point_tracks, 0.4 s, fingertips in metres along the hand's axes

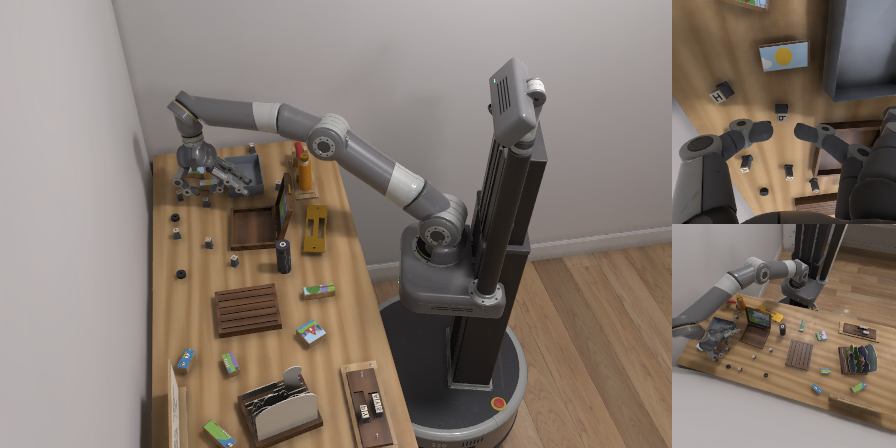R -385 -91 2044, 7 79 62, 100 -7 -2, 25, tips 0 -26 158, 30 125 157, 0 23 160, -30 125 157. Base. Camera 1433, 1 -71 -71
0: (196.5, 157.6, 1.971)
1: (196.6, 192.5, 2.045)
2: (211.8, 191.5, 2.044)
3 thumb: (0.000, -0.026, 0.158)
4 index: (0.030, 0.125, 0.157)
5 middle: (0.000, 0.023, 0.160)
6 ring: (-0.030, 0.125, 0.157)
base: (0.000, 0.000, 0.000)

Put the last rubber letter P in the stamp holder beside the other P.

0: (197.5, 163.6, 1.988)
1: (198.8, 198.1, 2.061)
2: (211.6, 197.1, 2.061)
3 thumb: (0.000, -0.024, 0.158)
5 middle: (0.000, 0.022, 0.160)
6 ring: (-0.030, 0.124, 0.157)
